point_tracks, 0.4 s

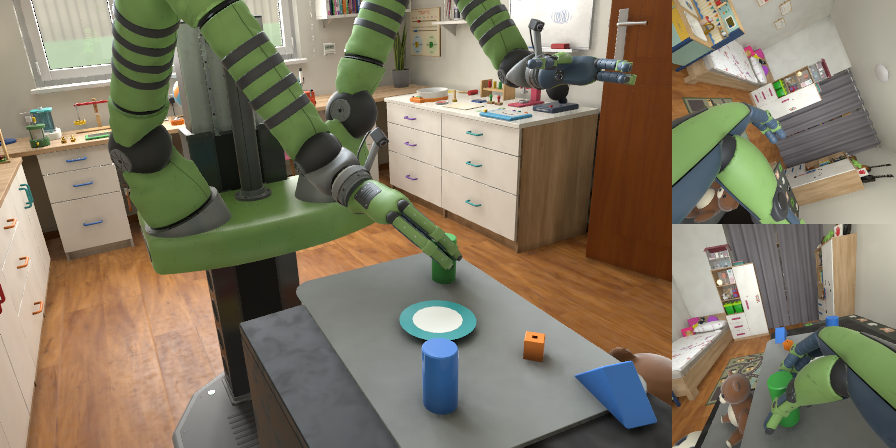R 153 41 744, 76 65 10, 2 13 -99, 39, tips 15 13 146, 23 67 144, 6 69 144. L 387 -250 847, -39 28 -88, -92 -21 34, 118, tips 15 27 141, 23 -110 144, 6 -110 144. Camera 364, -8 -93 -36
0: (380.1, 196.7, 0.733)
1: (439.2, 248.3, 0.774)
2: (448.5, 256.1, 0.715)
3: (0.015, 0.013, 0.146)
4: (0.023, 0.067, 0.144)
5: (0.006, 0.069, 0.144)
10: (575.2, 66.2, 0.953)
11: (531.2, 63.1, 0.871)
12: (623.4, 72.1, 0.824)
13: (0.015, 0.027, 0.141)
14: (0.023, -0.110, 0.144)
15: (0.006, -0.110, 0.144)

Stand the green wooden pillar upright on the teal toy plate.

0: (379.5, 192.8, 0.730)
1: (440.2, 245.9, 0.762)
2: (446.5, 251.0, 0.722)
3: (0.015, 0.025, 0.147)
4: (0.022, 0.062, 0.142)
5: (0.006, 0.063, 0.142)
10: (575.2, 66.2, 0.953)
11: (531.2, 63.1, 0.871)
12: (623.5, 72.1, 0.824)
